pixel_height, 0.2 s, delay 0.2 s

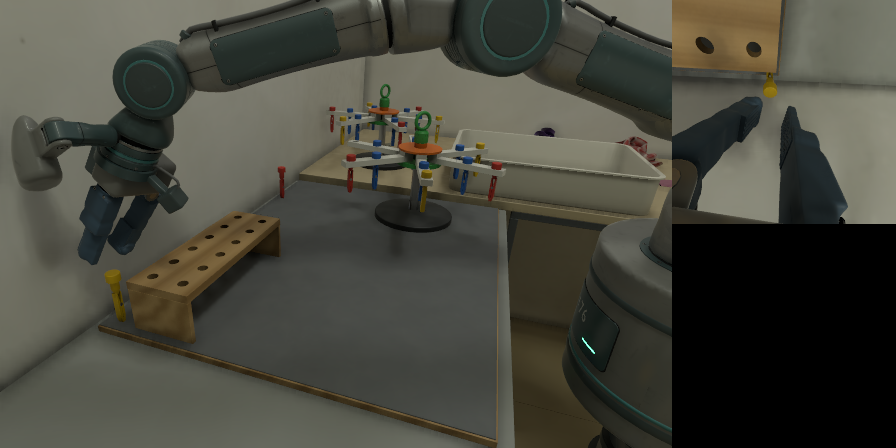R -312 273 502, -47 88 2, -45 -22 -86, 28. Base. Camera 409, 1 41 91, 100 -3 0

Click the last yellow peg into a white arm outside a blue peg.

R094247137500500500500 B500500500
